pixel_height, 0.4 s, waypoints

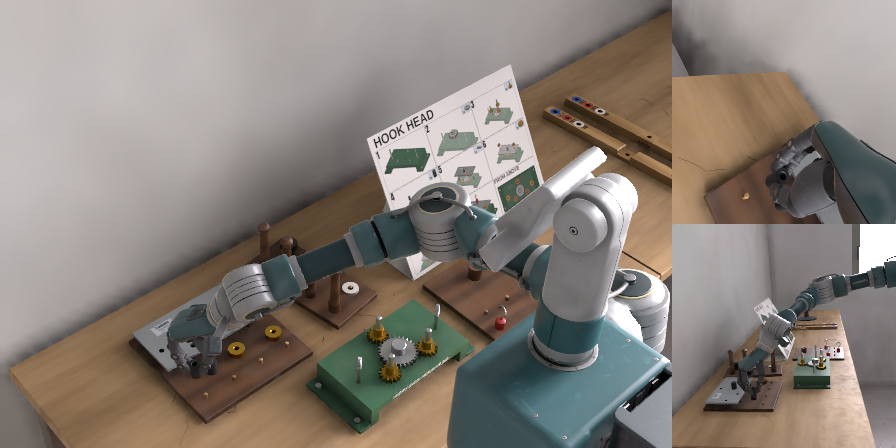R -220 1231 1072, 0 100 0, -95 0 32, 12, tips 14 31 124, 24 57 126, 7 60 126, -10 40 61, -21 39 55. Base. Camera 1300, 1 65 76, 100 -2 0

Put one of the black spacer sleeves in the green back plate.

R243339106499504500488t503516496i498491497m499493497r500501497l500501497 B500500500
